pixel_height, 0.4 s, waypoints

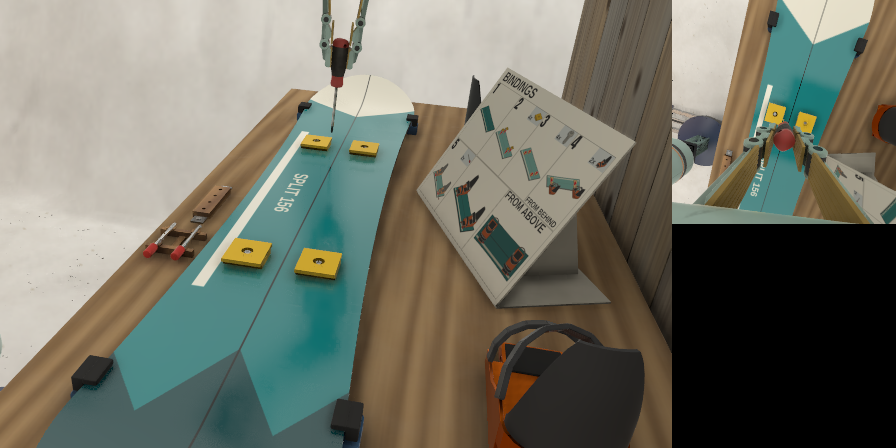R 27 276 1318, -4 100 -2, 100 4 -2, 32. Base. Camera 483, 3 46 89, 100 -7 0

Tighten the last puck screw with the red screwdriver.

R332053209504424502491 B500501500
